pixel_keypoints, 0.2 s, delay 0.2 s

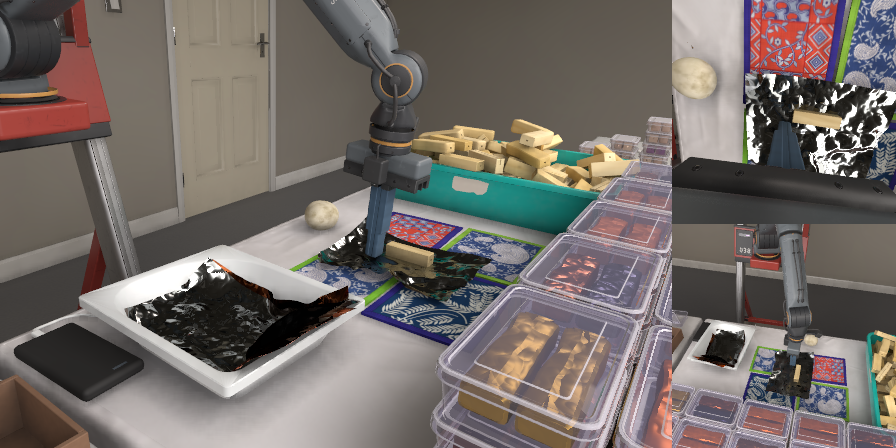R 63 39 863, -11 92 39, 81 31 -50, 0. Camera 352, 4 -94 -34

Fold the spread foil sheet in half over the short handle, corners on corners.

R547439506531538504541544504
